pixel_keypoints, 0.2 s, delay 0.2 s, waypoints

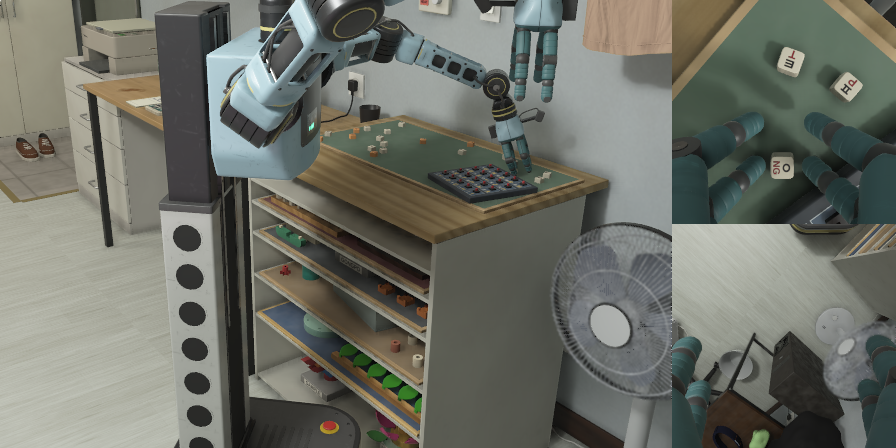R 288 -210 1121, -1 92 39, 15 -38 91, 112, tips 19 -66 131, 19 66 131, -19 66 131, -19 -66 131. L 470 -147 1922, 35 89 29, -22 38 -90, 27, tips 19 22 131, 19 -22 131, -19 -22 131, -19 22 131. Base. Camera 636, 1 -92 -39

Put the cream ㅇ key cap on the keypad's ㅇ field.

R702163500 L670346499682416502682409497t500494499i500505500m500504500r500496500 B500500500
